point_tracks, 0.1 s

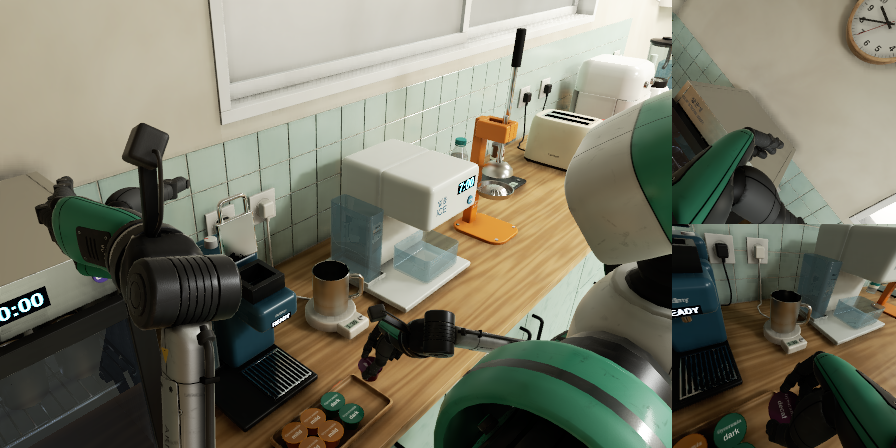R 59 268 1037, -49 76 43, 2 -48 88, 22, tips 15 21 124, 16 71 125, 6 44 68, -10 40 60, -21 40 54. L -222 -38 559, -4 -39 92, 100 -4 3, 96, tips 15 12 123, 21 -106 124, 4 -106 125, -13 -107 122, -28 -104 102. Camera 1694, 0 -88 -48
0: (399.5, 319.4, 0.986)
1: (366.3, 369.9, 1.019)
2: (365.6, 354.6, 1.056)
3: (0.015, 0.021, 0.124)
4: (0.016, 0.071, 0.125)
5: (0.006, 0.044, 0.068)
6: (-0.010, 0.040, 0.060)
7: (-0.021, 0.040, 0.054)
10: (74.7, 234.1, 0.449)
11: (177.5, 184.3, 0.561)
12: (64.6, 188.8, 0.558)
13: (0.015, 0.012, 0.123)
14: (0.021, -0.106, 0.124)
15: (0.004, -0.106, 0.125)
16: (-0.013, -0.107, 0.122)
17: (-0.028, -0.104, 0.102)

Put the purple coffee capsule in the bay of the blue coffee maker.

0: (396.5, 295.1, 0.965)
1: (362.6, 344.7, 1.004)
2: (362.2, 335.3, 1.028)
3: (0.016, 0.033, 0.122)
4: (0.017, 0.060, 0.123)
5: (0.006, 0.044, 0.065)
6: (-0.010, 0.041, 0.057)
7: (-0.021, 0.040, 0.052)
10: (74.3, 234.2, 0.449)
11: (177.2, 184.4, 0.561)
12: (64.3, 188.9, 0.558)
